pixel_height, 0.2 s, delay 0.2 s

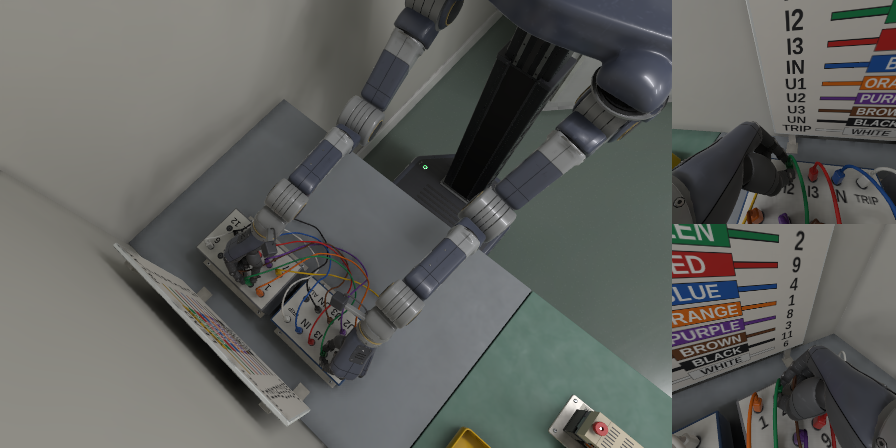R -248 970 216, 1 86 -51, -100 0 -2, 0, tips 14 37 124, 17 58 126, 7 45 62, -10 43 56, -22 42 51. L -68 965 51, -49 86 13, 28 1 96, 0, tips 16 -36 124, 16 -58 126, 7 -45 62, -10 -44 56, -22 -42 51. Base. Camera 1082, -4 94 34, 100 5 0

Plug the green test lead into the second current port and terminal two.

R247279110515500500500t502511497i501488496m500500500r500500500l500500500 L324353112497500485500t500489496i501513496m500500501r500500499l500500500 B500500500
